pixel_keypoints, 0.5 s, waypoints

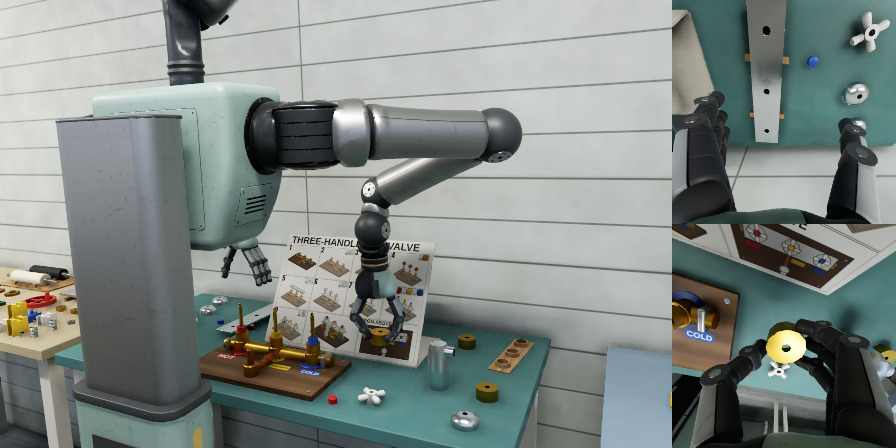R 96 240 1219, 8 98 18, 99 -6 -9, 38, tips 0 -27 145, 23 22 146, 0 30 147, -23 18 145. L -270 152 1617, 4 98 18, -85 -6 52, 126, tips 0 76 145, 23 -73 146, 0 -74 147, -23 -75 147. Base. Camera 545, -4 -99 -17

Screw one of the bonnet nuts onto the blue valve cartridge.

R493544512490625502505617527t500512497i500497499m500485497r500500500 L405516501t500499501i500500500m500500501r500500500
